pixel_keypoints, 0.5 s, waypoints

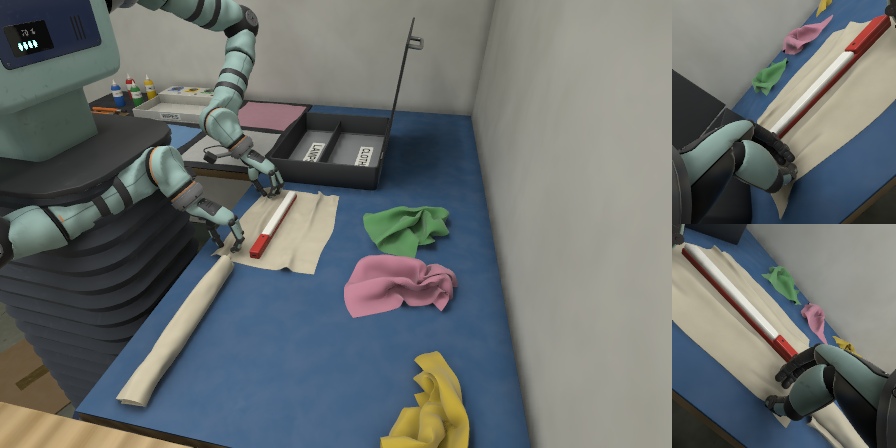R -229 43 827, 3 82 57, 97 12 -23, 20, tips 13 24 104, 18 56 105, 4 56 105. L -176 -77 999, 3 82 58, -98 -9 18, 5, tips 13 -34 101, 18 -47 103, 3 -55 104. Base. Camera 527, 0 -81 -58

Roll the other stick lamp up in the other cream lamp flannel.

R381456501385529500400532502t500505499i499498500m500498500 L425390502428455501435455503t500500502i500501500m500503500 B500500500
